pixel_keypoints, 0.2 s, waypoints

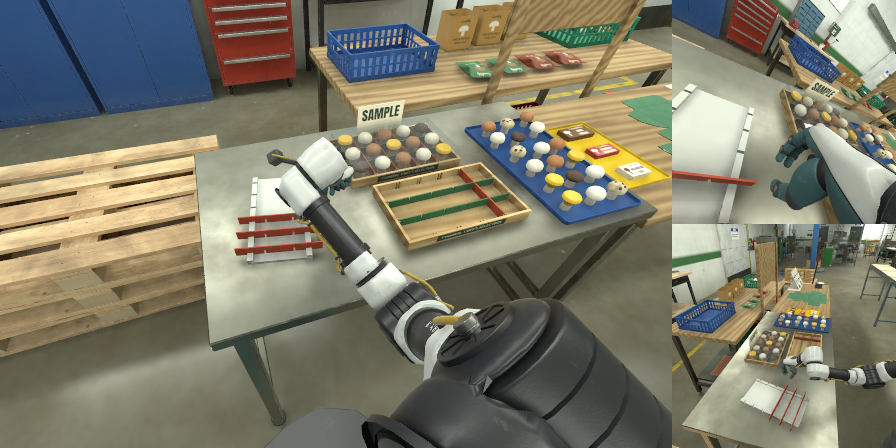R -23 -70 808, -5 63 78, 23 -75 62, 24, tips 15 27 124, 24 66 126, 6 67 126, -10 40 66, -21 39 59. Base. Head -43 46. Camera 1471, 1 -68 -73

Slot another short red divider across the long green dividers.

R469411476470481473472457481t500499500i500501500m500500500r500500500l500500500 B500500500 E501500
